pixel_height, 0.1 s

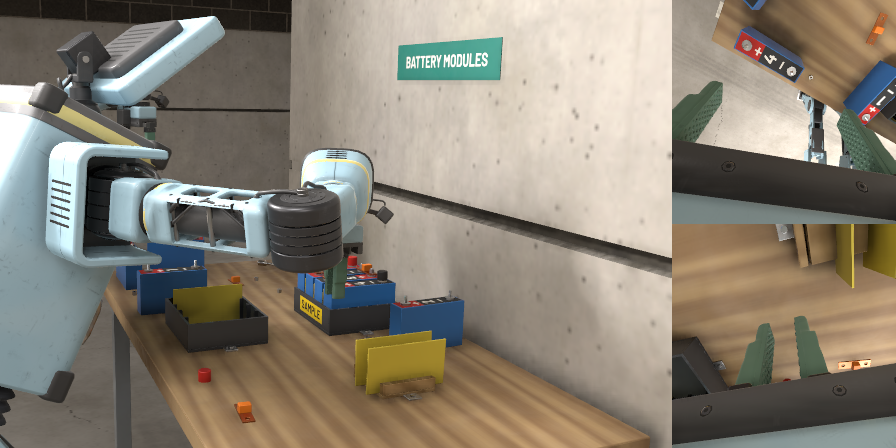R 7 343 1297, -1 100 0, 41 0 -91, 21. L -481 174 1880, 0 100 0, 67 0 -74, 110. Base. Camera 495, 0 17 98, 100 -3 0

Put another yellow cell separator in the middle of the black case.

R356294152500500500500 L137155321 B500500500
